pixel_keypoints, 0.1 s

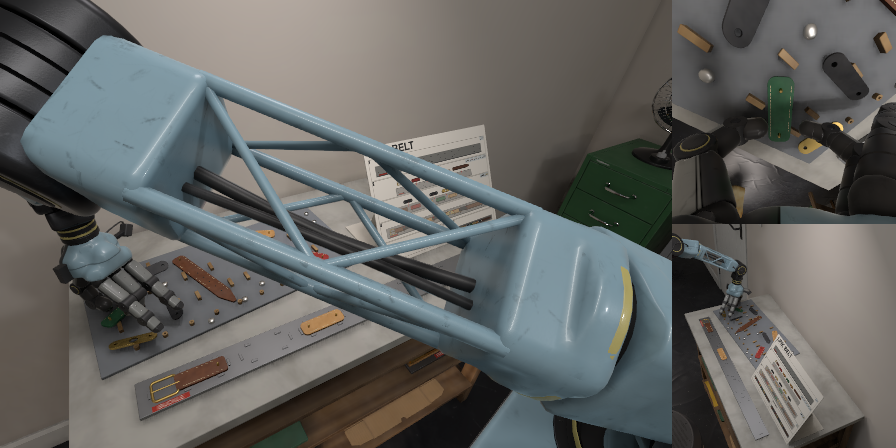R -439 175 743, 9 87 49, 95 7 -30, 38, tips 0 -32 158, 30 122 159, 0 29 160, -30 124 157. Camera 633, 6 -80 -59

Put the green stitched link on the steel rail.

R261558504t500501500i500503498m500499500r500500500
